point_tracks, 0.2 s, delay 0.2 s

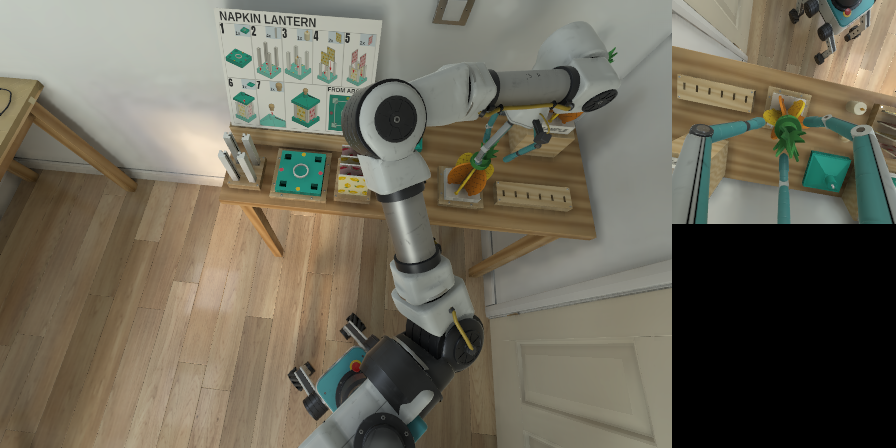R 392 -180 807, 0 36 93, -91 -38 14, 66, tips 0 -39 199, 35 20 199, -34 19 199. Base. Camera 893, 0 -36 -93
0: (515.3, 120.6, 0.695)
1: (506.9, 157.9, 0.801)
2: (473.5, 146.0, 0.813)
3: (0.000, -0.039, 0.199)
4: (0.035, 0.020, 0.199)
5: (-0.034, 0.019, 0.199)
base: (0.000, 0.000, 0.000)

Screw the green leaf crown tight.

0: (516.9, 119.0, 0.692)
1: (508.8, 153.2, 0.802)
2: (474.1, 148.3, 0.807)
